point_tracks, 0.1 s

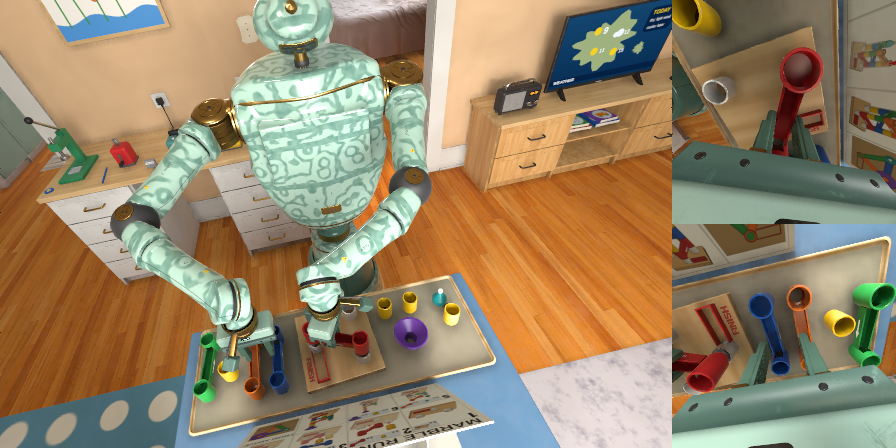R -173 291 755, 12 72 68, -97 23 -7, 41. L -6 262 770, 13 72 68, -28 68 -67, 23. Base. Camera 814, -13 -71 -69
0: (242.4, 324.1, 0.673)
1: (272.0, 347.8, 0.757)
2: (245.5, 354.6, 0.753)
10: (324.6, 307.4, 0.689)
11: (329.7, 344.4, 0.756)
12: (334.9, 327.6, 0.785)
base: (0.000, 0.000, 0.000)

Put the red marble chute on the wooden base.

0: (242.5, 324.0, 0.673)
1: (272.1, 347.7, 0.757)
2: (245.6, 354.5, 0.753)
10: (325.2, 309.1, 0.693)
11: (331.5, 341.4, 0.767)
12: (334.1, 333.0, 0.781)
